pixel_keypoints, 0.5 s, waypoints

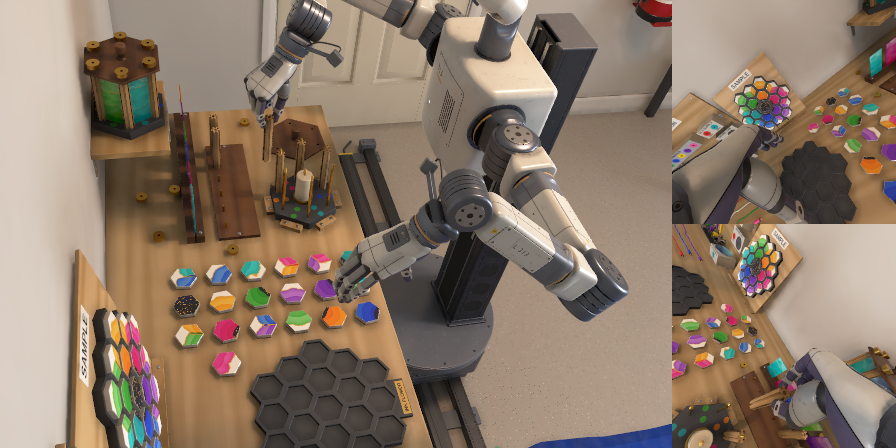R -140 -216 1425, -11 66 74, -73 45 -52, 6, tips 15 31 124, 16 60 125, 7 45 63, -10 41 56, -22 42 51. L 63 93 1129, -11 66 74, 97 -9 22, 96, tips 15 12 123, 21 -106 124, 4 -106 125, -13 -107 122, -28 -104 102. Base. Camera 1197, 11 -66 -74

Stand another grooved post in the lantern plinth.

R456280490456348489448353492t501515495i502485495m500500500r500502499l500500500 L548511500 B500500500
